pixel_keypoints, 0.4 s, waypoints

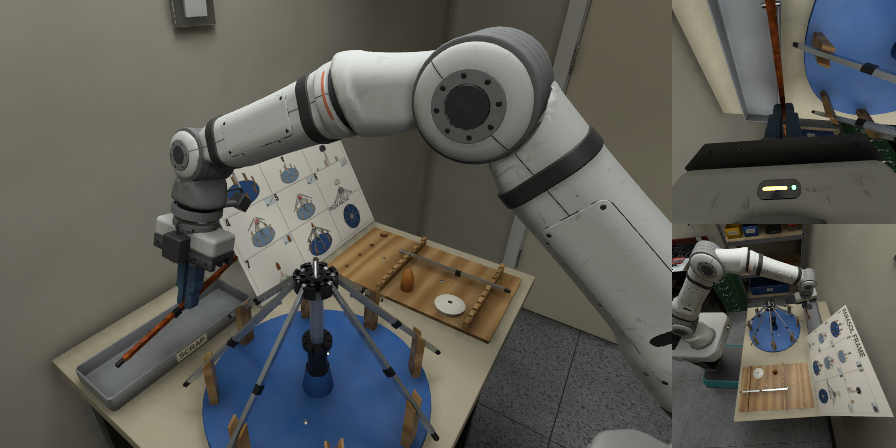R -226 113 636, -21 92 32, 87 32 -36, 5. Base. Camera 537, 1 -86 -50

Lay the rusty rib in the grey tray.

R351526627335619604342627605 B500500500
